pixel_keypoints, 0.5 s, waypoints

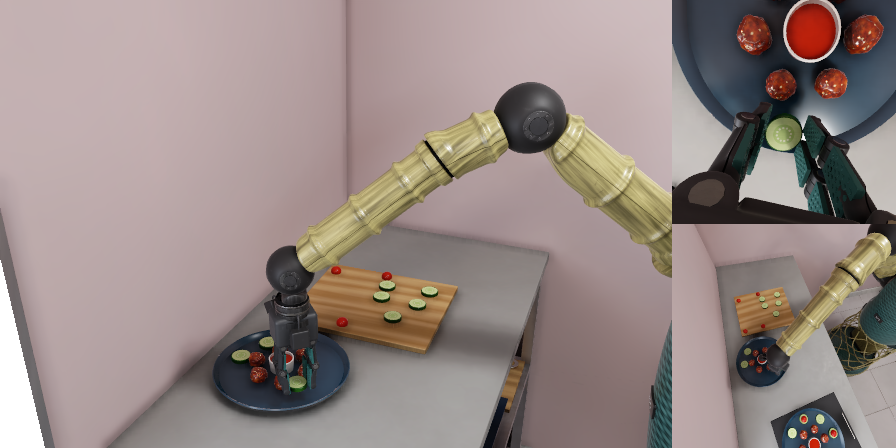R -76 292 1314, 2 91 41, 94 -16 30, 38. Base. Camera 1659, -1 -91 -41

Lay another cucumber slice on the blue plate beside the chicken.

R457666509446749510472740508 B500500500
